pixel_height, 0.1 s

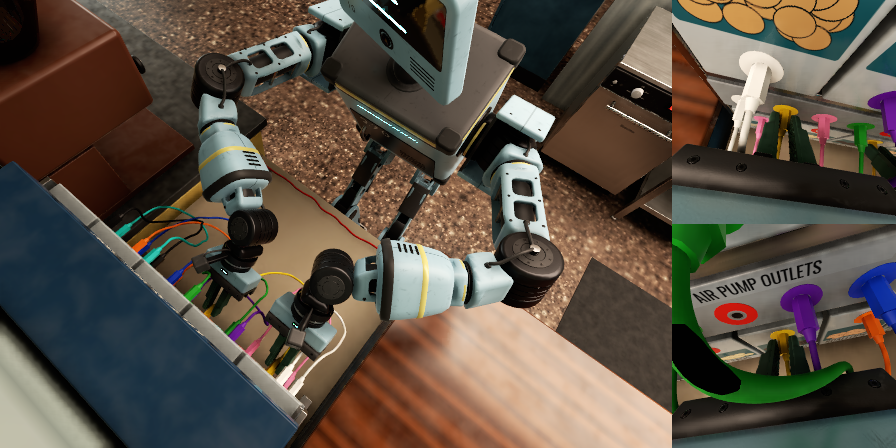R -205 777 187, -44 71 -55, -78 0 62, 14. L -59 712 72, -44 70 -56, -78 0 62, 14. Base. Camera 899, 6 89 45, 100 -7 0

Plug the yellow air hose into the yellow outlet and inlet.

R212304124500500500514 L276360189500500500514 B500500500
